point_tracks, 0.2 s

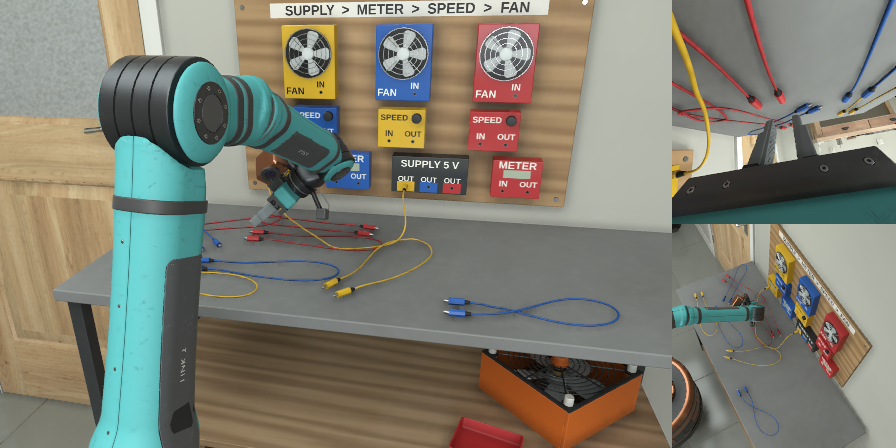R -175 -13 1221, -73 57 38, -19 37 -91, 24. Camera 499, -2 -93 -37
0: (294.8, 185.7, 1.176)
1: (260.6, 213.8, 1.241)
2: (254.4, 220.8, 1.201)

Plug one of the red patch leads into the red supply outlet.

0: (293.0, 197.5, 1.190)
1: (258.8, 225.1, 1.254)
2: (253.2, 232.4, 1.214)
